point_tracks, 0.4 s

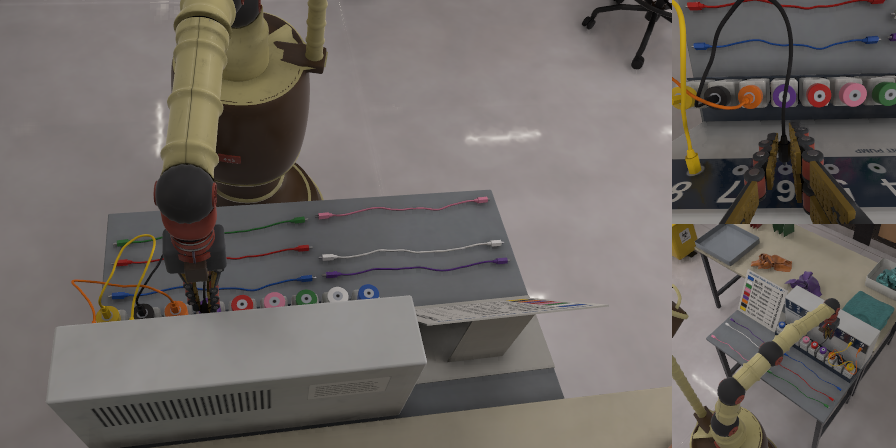R -229 133 1058, -8 63 78, 98 -8 16, 14. Base. Camera 1904, 8 -56 -82
0: (196.1, 259.3, 0.965)
1: (192.9, 300.6, 1.055)
2: (212.9, 298.6, 1.060)
base: (0.000, 0.000, 0.000)

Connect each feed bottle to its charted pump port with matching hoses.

0: (195.8, 260.0, 0.965)
1: (196.7, 300.8, 1.057)
2: (208.5, 299.6, 1.060)
